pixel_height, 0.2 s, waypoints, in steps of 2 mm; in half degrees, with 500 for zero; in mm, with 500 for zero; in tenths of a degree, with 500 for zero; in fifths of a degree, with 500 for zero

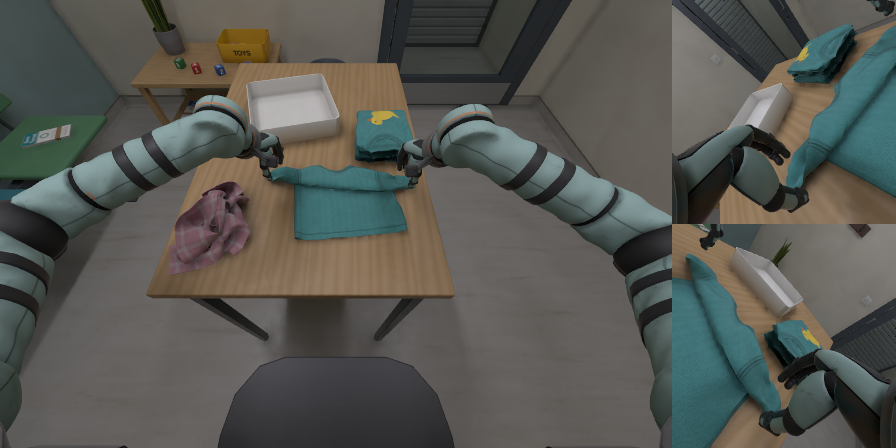R 161 425 403, 0 100 0, -24 0 97, 41, tips 13 13 104, 18 66 105, 3 66 105. L -145 425 423, -1 100 0, -25 0 -97, 42, tips 13 -12 104, 18 -66 106, 3 -67 106. Base. Head 0 48. Camera 1318, 0 84 54, 100 0 0

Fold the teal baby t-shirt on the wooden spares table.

R411177452500484500499t500500500i500500500m500500500 L271173452500516500499t500500500i500500500m500500500
